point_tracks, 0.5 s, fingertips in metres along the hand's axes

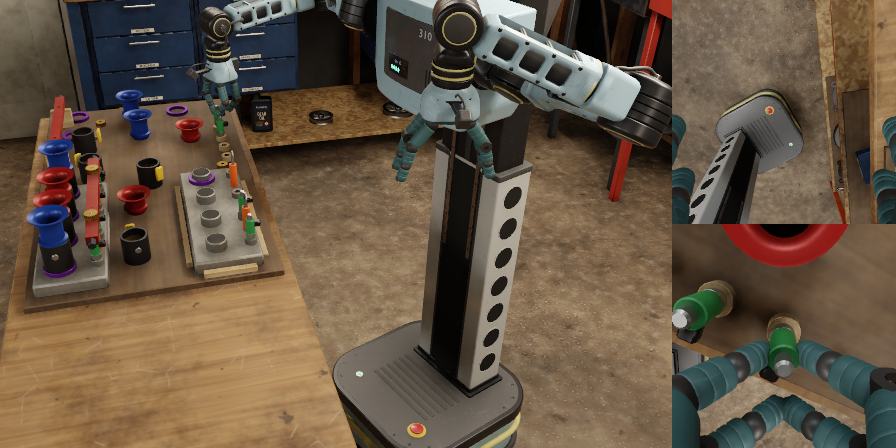R -288 -293 1900, -1 84 54, -67 -41 62, 10, tips 19 -13 129, 19 13 130, -19 4 127, -19 -5 127. L 161 -87 1120, -1 84 54, -100 4 -8, 112, tips 19 66 131, 19 -66 131, -19 -66 131, -19 66 131. Base. Camera 1702, 1 -84 -54
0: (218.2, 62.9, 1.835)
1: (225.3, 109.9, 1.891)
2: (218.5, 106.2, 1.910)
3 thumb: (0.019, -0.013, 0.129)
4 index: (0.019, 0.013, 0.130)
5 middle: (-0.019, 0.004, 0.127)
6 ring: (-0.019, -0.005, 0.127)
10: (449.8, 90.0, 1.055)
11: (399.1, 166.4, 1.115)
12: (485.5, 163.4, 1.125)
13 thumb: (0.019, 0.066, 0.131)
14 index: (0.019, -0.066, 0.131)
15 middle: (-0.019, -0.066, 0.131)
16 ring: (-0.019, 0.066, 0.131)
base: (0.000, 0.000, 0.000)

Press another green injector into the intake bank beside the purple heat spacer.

0: (218.1, 41.5, 1.759)
1: (224.2, 90.5, 1.818)
2: (219.5, 88.1, 1.830)
3 thumb: (0.018, 0.014, 0.113)
4 index: (0.019, -0.027, 0.100)
5 middle: (-0.019, -0.027, 0.102)
6 ring: (-0.019, 0.026, 0.102)
10: (450.0, 90.0, 1.055)
11: (399.3, 166.4, 1.115)
12: (485.7, 163.4, 1.125)
